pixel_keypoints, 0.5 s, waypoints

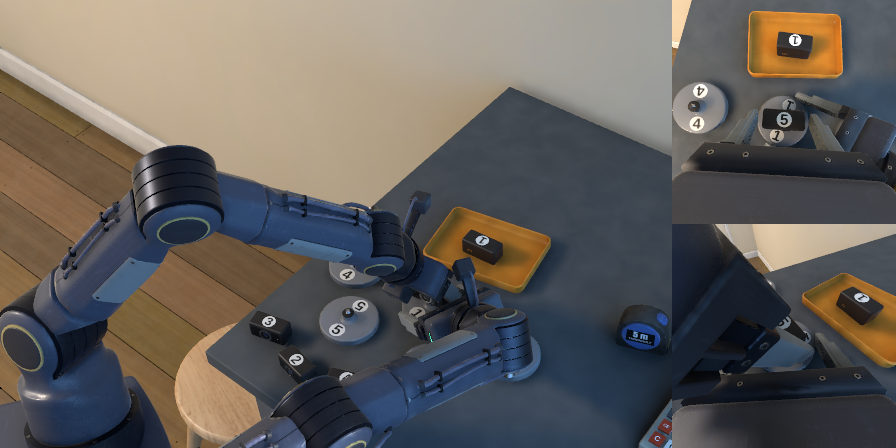R 147 121 1669, -32 -14 94, 89 -38 25, 89. L 138 91 1649, 38 30 87, 81 36 -47, 73. Camera 2162, -11 -70 -70

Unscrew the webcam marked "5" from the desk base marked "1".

R632647500571639501623601499 L547526517599623491585555505
